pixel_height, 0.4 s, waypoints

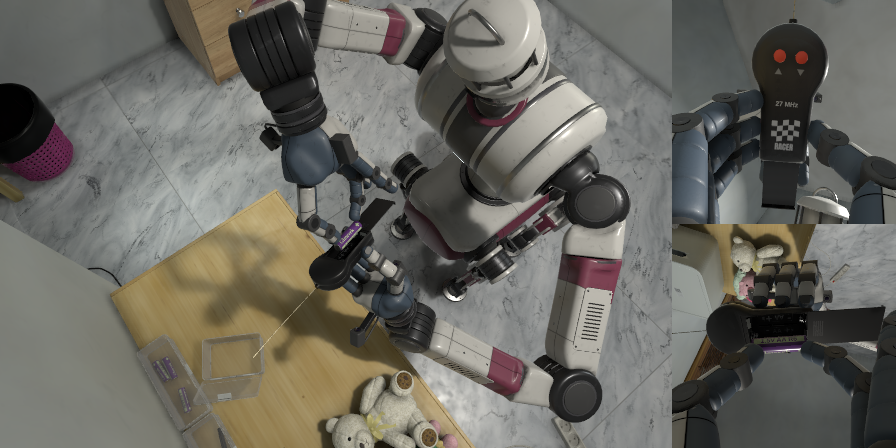R 7 543 233, 31 83 -47, 59 22 78, 29, tips 0 -26 145, 23 84 143, 0 21 147, -23 84 143. L 24 598 208, -46 -84 31, 73 -55 -41, 33, tips 0 26 145, 23 -24 147, 0 -24 147, -23 -24 147. Camera 973, 0 92 39, 100 0 0

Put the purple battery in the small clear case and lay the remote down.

R337207448500500500485t500532485i500505496m500457474r500505496 L354251376500500500485t500468485i500519494m500518494r500519494
